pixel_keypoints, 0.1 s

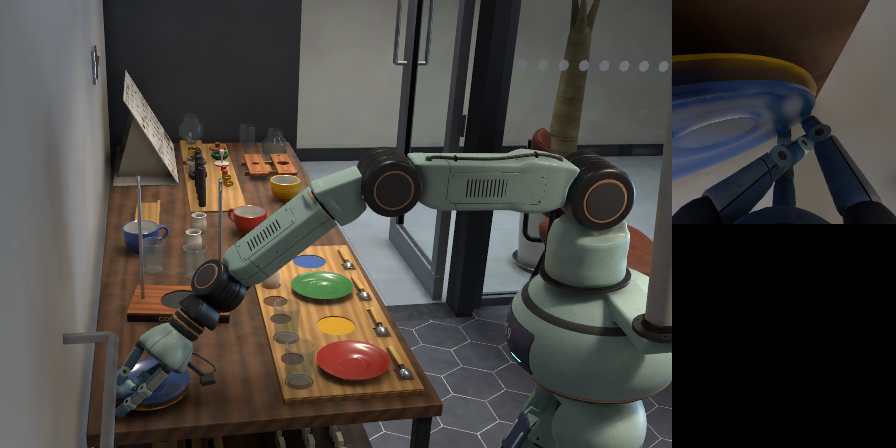R -362 302 1391, -62 77 -14, -23 -35 -91, 32, tips 0 34 130, 14 14 156, -15 9 156. Base. Camera 834, 5 -93 -37

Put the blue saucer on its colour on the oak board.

R345670514306754512294749516t500500500i499498499m500498499 B500500500
